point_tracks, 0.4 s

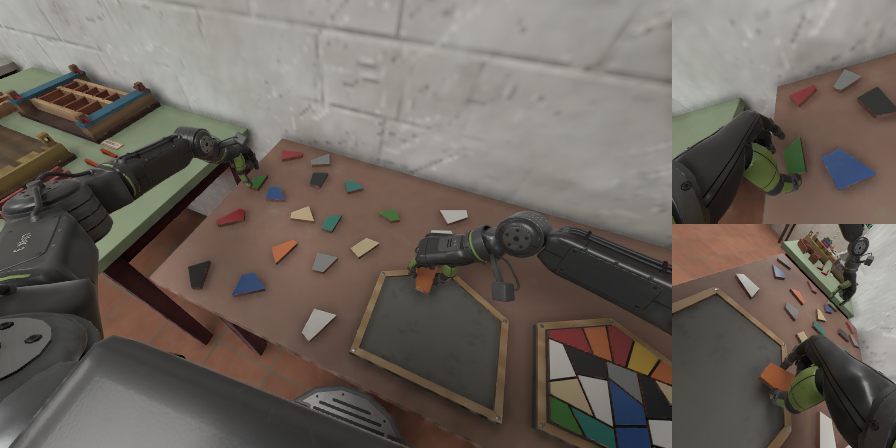R 197 117 609, 0 61 79, -94 -27 21, 19, tips 15 23 124, 16 69 125, 6 45 63, -10 43 56, -22 42 51. L -250 -150 827, 24 60 76, -7 79 -61, 40, tips 15 -9 124, 15 -84 126, 6 -44 74, -10 -40 66, -21 -39 60. Base. Camera 605, 0 -61 -79
0: (440.5, 246.3, 0.514)
1: (433.0, 278.7, 0.605)
2: (415.2, 273.1, 0.613)
3: (0.015, 0.023, 0.124)
4: (0.016, 0.069, 0.125)
5: (0.006, 0.045, 0.063)
6: (-0.010, 0.043, 0.056)
7: (-0.022, 0.042, 0.051)
10: (230.2, 139.8, 0.736)
11: (249.0, 180.1, 0.809)
12: (254.1, 166.4, 0.845)
13: (0.015, -0.009, 0.124)
14: (0.015, -0.084, 0.126)
15: (0.006, -0.044, 0.074)
16: (-0.010, -0.040, 0.066)
17: (-0.021, -0.039, 0.060)
base: (0.000, 0.000, 0.000)

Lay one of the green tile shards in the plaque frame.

0: (444.6, 248.8, 0.517)
1: (432.7, 279.1, 0.611)
2: (421.6, 276.6, 0.614)
3: (0.016, 0.037, 0.121)
4: (0.017, 0.055, 0.122)
6: (-0.010, 0.043, 0.055)
7: (-0.021, 0.042, 0.051)
10: (230.2, 139.8, 0.736)
11: (248.9, 180.1, 0.808)
12: (254.0, 166.4, 0.845)
14: (0.015, -0.085, 0.126)
15: (0.006, -0.044, 0.075)
16: (-0.010, -0.040, 0.067)
17: (-0.021, -0.039, 0.059)
